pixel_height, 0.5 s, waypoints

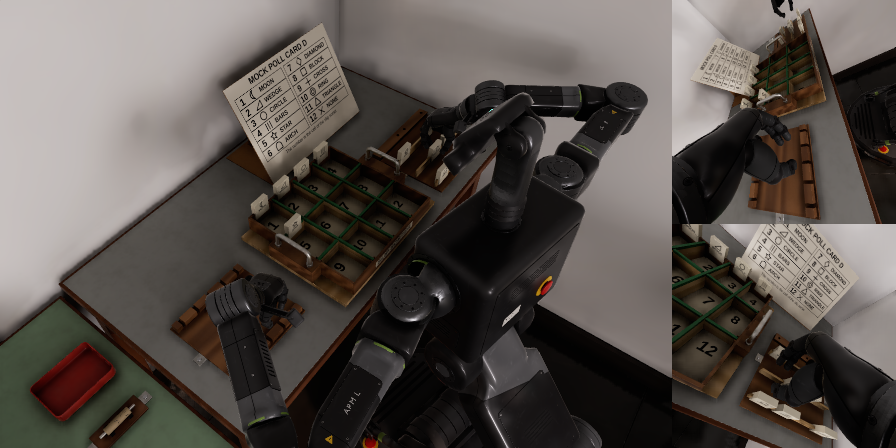R 272 999 1099, -1 100 1, -80 -1 60, 28, tips 15 25 125, 24 68 126, 6 68 125, -10 40 66, -21 39 59. L -124 984 577, 0 100 0, -28 0 -96, 30, tips 15 -25 124, 24 -70 125, 7 -69 125, -10 -41 66, -22 -39 60. Base. Camera 1150, 0 77 64, 100 -1 0

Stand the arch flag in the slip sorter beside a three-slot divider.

R445158090500500499499t500500500i500500500m500499500r500500499l500500500 L272312165500500500501t500501500i500500500m500500500r500500499l500500500 B500500500
